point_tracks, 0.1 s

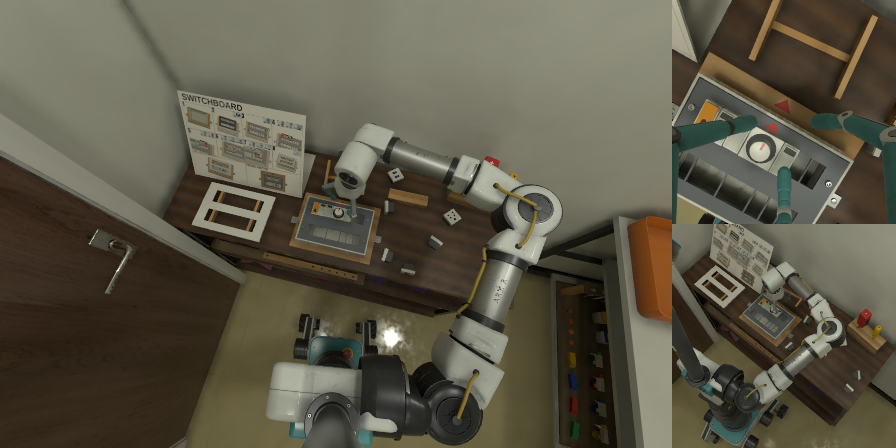R 31 -76 938, -4 19 98, 97 25 -1, 63, tips 0 -38 199, 33 19 200, -33 19 199. Base. Camera 953, 0 -36 -93
0: (347.7, 188.1, 0.820)
1: (332.1, 196.4, 0.938)
2: (356.9, 202.8, 0.937)
3: (0.000, -0.038, 0.199)
4: (0.033, 0.019, 0.200)
5: (-0.033, 0.019, 0.199)
base: (0.000, 0.000, 0.000)

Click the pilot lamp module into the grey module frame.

0: (348.5, 187.7, 0.817)
1: (333.5, 196.1, 0.935)
2: (356.7, 202.5, 0.934)
3: (0.000, -0.035, 0.199)
4: (0.030, 0.017, 0.199)
5: (-0.030, 0.017, 0.199)
